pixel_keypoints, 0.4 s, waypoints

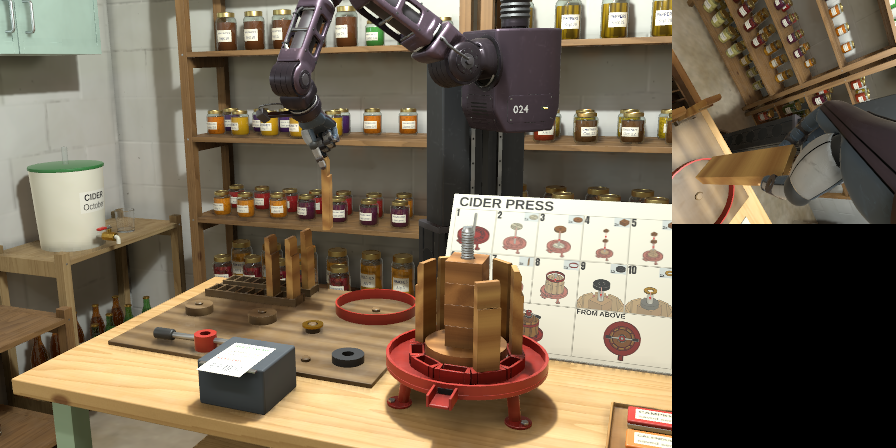R -24 -126 1489, 33 93 15, 16 -22 96, 18, tips 13 18 104, 12 60 105, 6 38 52, -9 36 47, -18 35 43. Base. Camera 526, -2 -98 -22

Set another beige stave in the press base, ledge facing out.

R468324500487408505489407495t503536485i507464483m500500500r500499499l500500500 B530535616
